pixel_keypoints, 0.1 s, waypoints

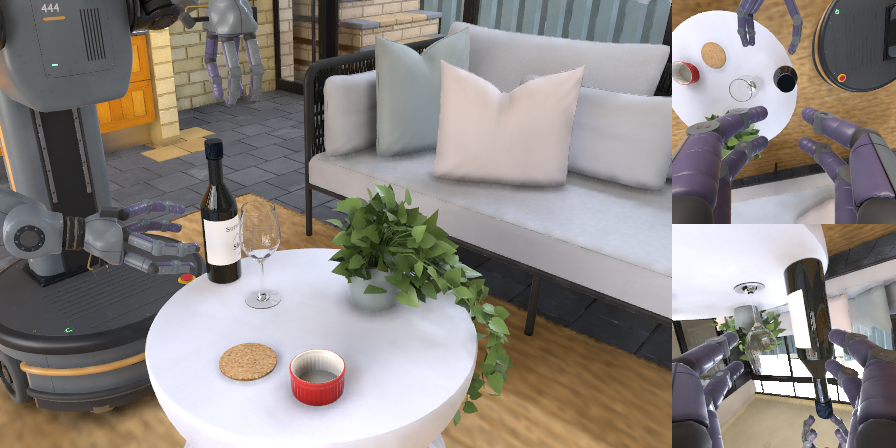R -300 26 1188, 88 5 47, -38 -54 76, 115, tips 22 -67 176, 22 67 176, -22 67 176, -22 -67 176. L -194 -253 1180, 0 90 43, -51 -37 77, 42, tips 22 30 176, 22 -30 176, -22 -30 176, -22 30 176. Camera 1137, 0 -90 -43

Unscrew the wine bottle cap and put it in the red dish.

R289531530361541532341496529t500500500i500500500m500500500r500500500 L378229498380318502385331493t500500500i500500500m500500500r500500500
